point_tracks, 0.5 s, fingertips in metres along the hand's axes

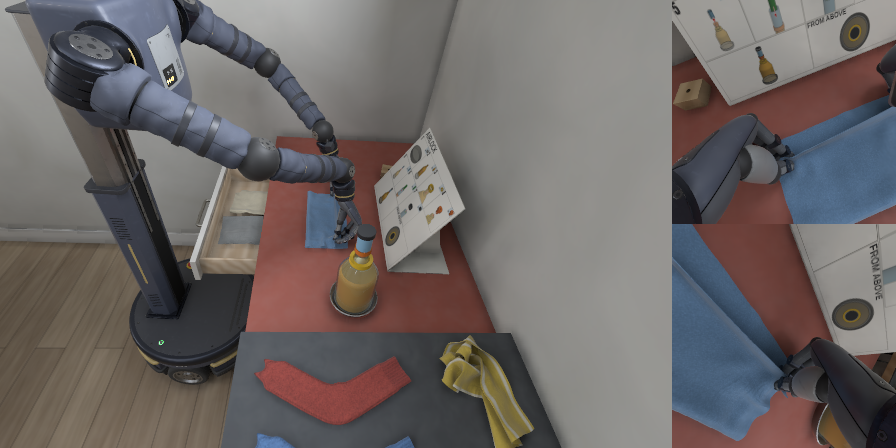R 3 42 1101, -50 84 22, 82 38 42, 0, tips 16 46 125, 22 56 127, 4 50 126, -13 47 122, -28 49 109. L -4 -114 1262, -31 88 35, -94 -22 -26, 0, tips 14 -40 125, 21 -51 126, 4 -48 126, -13 -47 122, -28 -49 110. Base. Camera 1572, 8 -72 -69
0: (355.4, 204.1, 1.075)
1: (333.4, 235.0, 1.097)
2: (338.5, 237.4, 1.105)
3 thumb: (0.016, 0.046, 0.125)
4 index: (0.022, 0.056, 0.127)
5 middle: (0.004, 0.050, 0.126)
6 ring: (-0.013, 0.047, 0.122)
7 little: (-0.028, 0.049, 0.109)
10: (344.3, 160.6, 1.220)
11: (331.3, 191.1, 1.260)
12: (336.4, 192.5, 1.265)
13 thumb: (0.014, -0.040, 0.125)
14 index: (0.021, -0.051, 0.126)
15 middle: (0.004, -0.048, 0.126)
16 ring: (-0.013, -0.047, 0.122)
17 little: (-0.028, -0.049, 0.110)
base: (0.000, 0.000, 0.000)

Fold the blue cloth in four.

0: (356.7, 204.0, 1.077)
1: (334.9, 235.1, 1.097)
2: (340.1, 237.4, 1.106)
3 thumb: (0.017, 0.063, 0.119)
4 index: (0.021, 0.044, 0.122)
5 middle: (0.005, 0.045, 0.123)
6 ring: (-0.013, 0.048, 0.121)
10: (345.5, 160.7, 1.221)
11: (332.5, 191.2, 1.260)
12: (337.6, 192.5, 1.266)
13 thumb: (0.016, -0.057, 0.119)
14 index: (0.020, -0.040, 0.122)
15 middle: (0.005, -0.044, 0.124)
17 little: (-0.027, -0.050, 0.109)
